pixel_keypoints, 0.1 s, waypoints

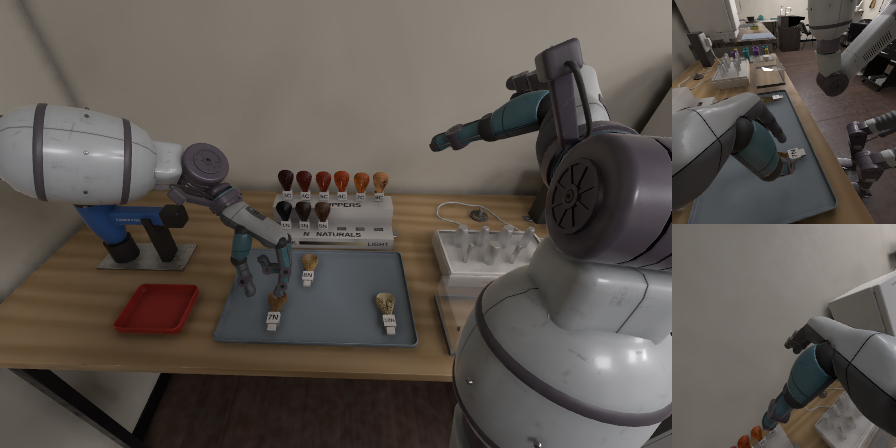R 195 -146 399, -36 -23 90, 80 -57 18, 119, tips 21 -14 152, 30 130 154, 6 130 155. L -139 123 586, -1 98 18, -100 0 -1, 18, tips 21 -31 153, 23 -85 155, 8 -54 93. Camera 540, 0 -78 -63

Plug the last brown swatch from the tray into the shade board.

R744316501607375501681297500t500500500 L428513512421603503437603503t500500500i500500500m500500500
